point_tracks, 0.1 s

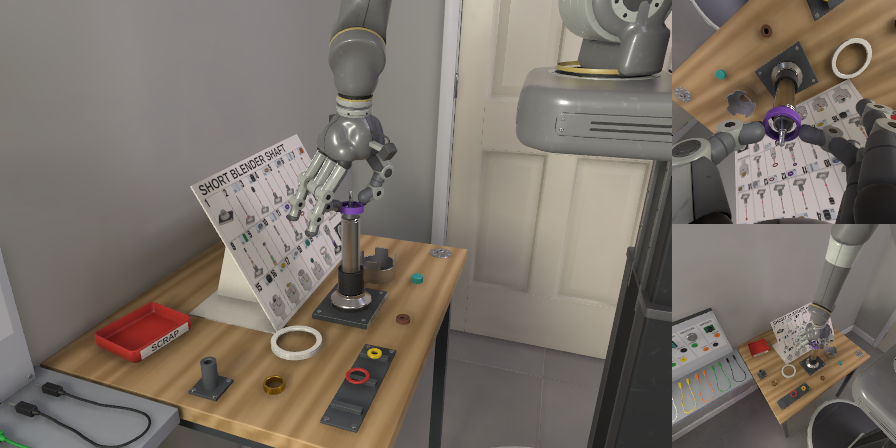R 23 -33 968, -4 86 50, -83 25 -49, 38, tips 0 -34 158, 30 96 175, 0 27 160, -30 97 175. Base. Camera 1326, -1 -93 -38
0: (351.4, 142.3, 0.907)
1: (361.0, 200.9, 0.982)
2: (334.5, 208.4, 0.953)
3: (0.000, -0.034, 0.158)
4: (0.030, 0.096, 0.175)
5: (0.000, 0.027, 0.160)
6: (-0.030, 0.097, 0.175)
base: (0.000, 0.000, 0.000)

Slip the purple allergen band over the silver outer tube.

0: (351.5, 148.7, 0.911)
1: (357.6, 207.4, 0.982)
2: (337.8, 213.1, 0.961)
3: (0.000, -0.026, 0.155)
4: (0.030, 0.094, 0.176)
5: (0.000, 0.016, 0.156)
6: (-0.030, 0.095, 0.176)
